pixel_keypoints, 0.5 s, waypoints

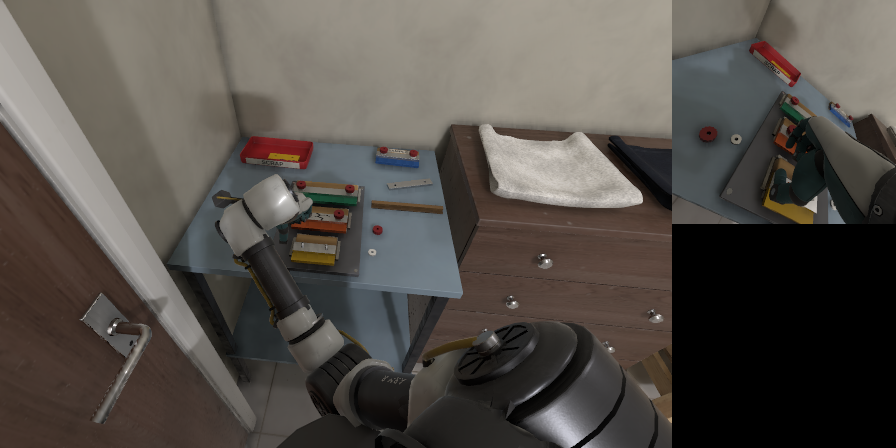R -111 13 739, -3 66 75, 11 -74 66, 20, tips 16 22 106, 17 71 107, 6 43 74, -10 41 66, -22 39 59. Base. Head -39 44. Camera 611, 2 -70 -71

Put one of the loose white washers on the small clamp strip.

R416449567423513556426499550t501501500i500500501m500500500r500500500l501499500 B500500500 E501500
